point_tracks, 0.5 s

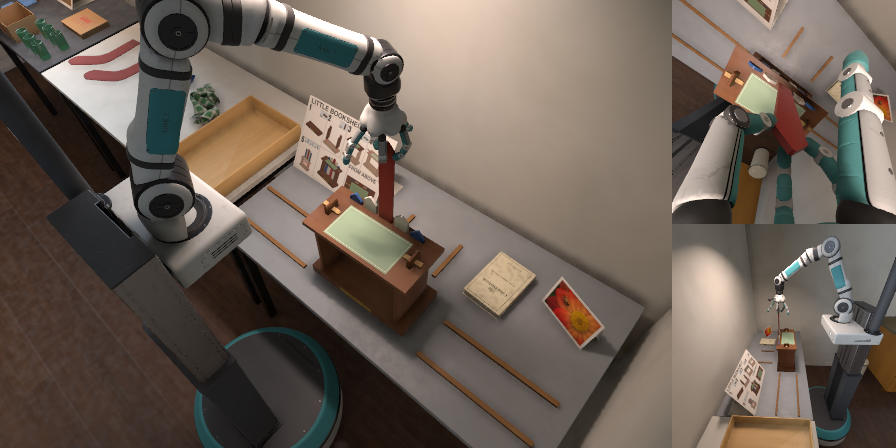R 117 -176 1140, 10 59 80, 50 67 -56, 36, tips 0 -28 146, 98 -32 141, 18 26 147, -11 15 142, -89 -29 145. Base. Camera 1365, -9 -60 -79
0: (381.9, 112.4, 1.044)
1: (376.5, 144.4, 1.155)
2: (389.1, 157.7, 1.124)
3: (0.000, -0.028, 0.146)
4: (0.098, -0.032, 0.141)
5: (0.018, 0.026, 0.147)
6: (-0.011, 0.015, 0.142)
7: (-0.089, -0.029, 0.145)
base: (0.000, 0.000, 0.000)

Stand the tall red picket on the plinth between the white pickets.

0: (382.4, 144.0, 1.120)
1: (378.8, 172.9, 1.227)
2: (387.4, 182.4, 1.204)
3: (0.000, -0.018, 0.142)
4: (0.100, -0.033, 0.140)
5: (0.012, 0.012, 0.141)
